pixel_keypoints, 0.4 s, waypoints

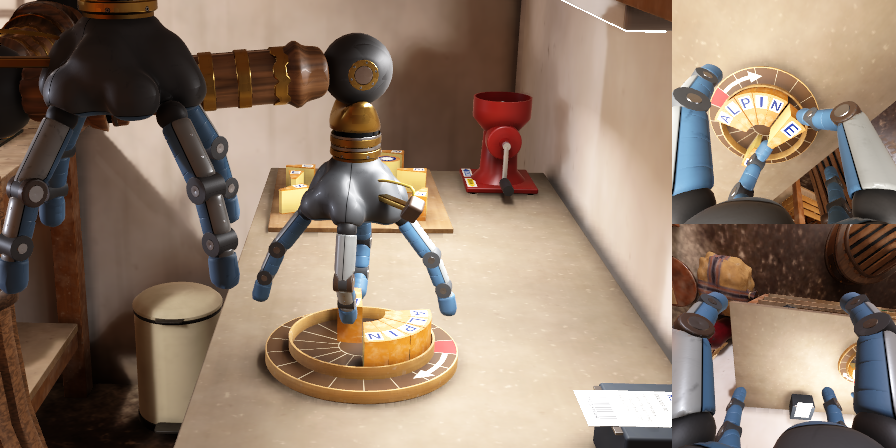R -169 10 804, -1 95 32, 64 -23 73, 195, tips 0 -110 179, 109 0 179, 0 109 179, -109 0 179. L 21 91 1201, -1 95 32, -17 31 -93, 55, tips 0 38 178, 116 0 176, 0 -37 178, -116 0 177. Base. Camera 573, 1 -95 -31

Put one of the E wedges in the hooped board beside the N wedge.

R288301500183567500390473500r500500500 L519506508513656514521627502t500492497i500500500m500510496r500500500 B500500500
